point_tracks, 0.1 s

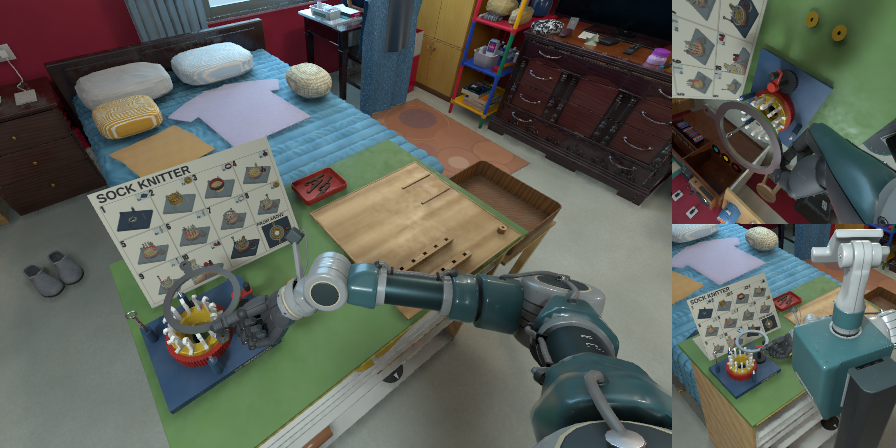R -202 181 579, -94 30 -19, -4 46 89, 0, tips 17 38 124, 17 53 126, 7 45 63, -10 42 56, -22 42 51. Base. Head -20 47. Camera 745, 0 -68 -73
0: (285.6, 303.4, 0.602)
1: (217.7, 325.9, 0.570)
2: (220.8, 328.0, 0.588)
3: (0.017, 0.038, 0.124)
4: (0.017, 0.053, 0.126)
5: (0.007, 0.045, 0.063)
6: (-0.010, 0.042, 0.056)
7: (-0.022, 0.042, 0.051)
base: (0.000, 0.000, 0.000)
head: (-0.349, 0.821)

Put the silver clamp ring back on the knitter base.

0: (265.5, 306.6, 0.623)
1: (199.0, 329.1, 0.590)
2: (202.5, 331.0, 0.608)
3: (0.017, 0.058, 0.116)
4: (0.021, 0.031, 0.115)
5: (0.007, 0.044, 0.064)
6: (-0.010, 0.041, 0.057)
7: (-0.021, 0.041, 0.051)
